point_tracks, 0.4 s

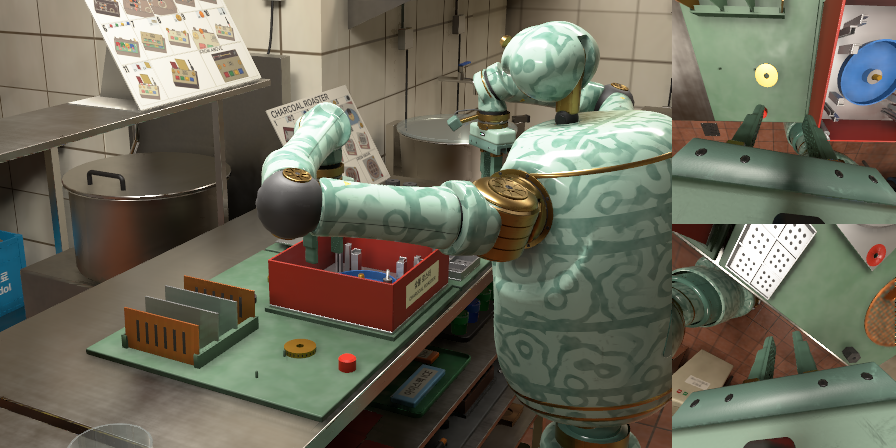R 331 -91 1904, 2 95 33, -38 -29 88, 25. L -19 45 1509, 1 95 32, 66 -25 71, 54. Base. Camera 1567, -1 -95 -32
0: (491.6, 125.6, 1.865)
1: (495.1, 183.2, 1.884)
2: (483.9, 177.9, 1.924)
10: (322.4, 181.8, 1.470)
11: (337.8, 243.9, 1.535)
12: (308.8, 255.8, 1.482)
base: (0.000, 0.000, 0.000)

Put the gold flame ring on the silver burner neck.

0: (491.9, 125.6, 1.865)
1: (495.3, 183.2, 1.884)
2: (484.1, 177.9, 1.924)
10: (322.7, 181.6, 1.471)
11: (338.0, 243.8, 1.535)
12: (309.1, 255.6, 1.482)
base: (0.001, -0.001, 0.025)
